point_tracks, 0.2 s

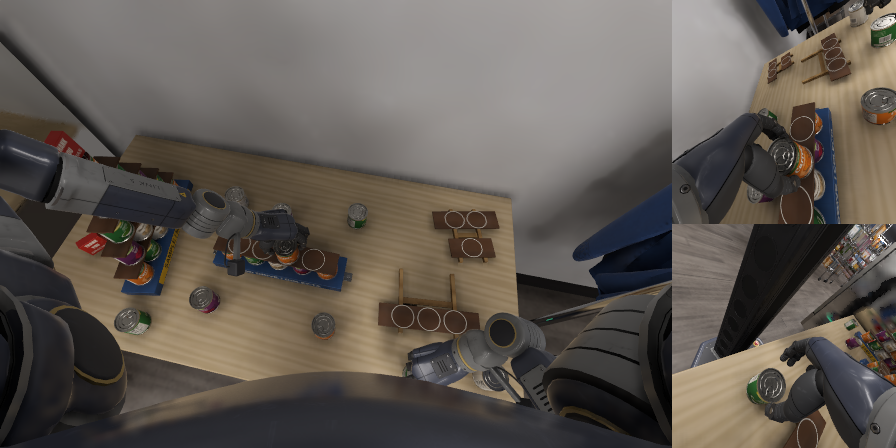R 188 326 642, 0 45 89, -93 34 -17, 69, tips 15 5 125, 24 88 125, 6 88 125, -10 40 66, -21 39 59. L -121 57 724, 0 45 89, -95 28 -14, 55, tips 14 -11 124, 24 -80 125, 6 -82 125, -10 -43 56, -22 -42 51. Base. Head 0 63. Camera 809, 0 -45 -89
0: (440.3, 375.3, 0.535)
1: (440.6, 366.7, 0.650)
2: (404.3, 384.2, 0.634)
3: (0.015, 0.005, 0.125)
4: (0.024, 0.088, 0.125)
5: (0.006, 0.088, 0.125)
6: (-0.010, 0.040, 0.066)
7: (-0.021, 0.039, 0.059)
10: (276.5, 224.1, 0.617)
11: (269.8, 251.0, 0.719)
12: (300.0, 242.0, 0.729)
13: (0.014, -0.011, 0.124)
14: (0.024, -0.080, 0.125)
15: (0.006, -0.082, 0.125)
16: (-0.010, -0.043, 0.056)
17: (-0.022, -0.042, 0.051)
base: (0.000, 0.000, 0.000)
head: (-0.002, 1.100)

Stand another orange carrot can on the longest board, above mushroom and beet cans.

0: (439.6, 374.9, 0.536)
1: (440.0, 366.4, 0.651)
2: (403.8, 383.8, 0.635)
3: (0.015, 0.004, 0.125)
4: (0.024, 0.089, 0.126)
10: (276.2, 222.9, 0.613)
11: (266.6, 250.9, 0.714)
12: (302.6, 240.2, 0.727)
13: (0.014, -0.003, 0.124)
14: (0.024, -0.088, 0.125)
15: (0.006, -0.089, 0.125)
16: (-0.010, -0.041, 0.059)
17: (-0.021, -0.040, 0.053)
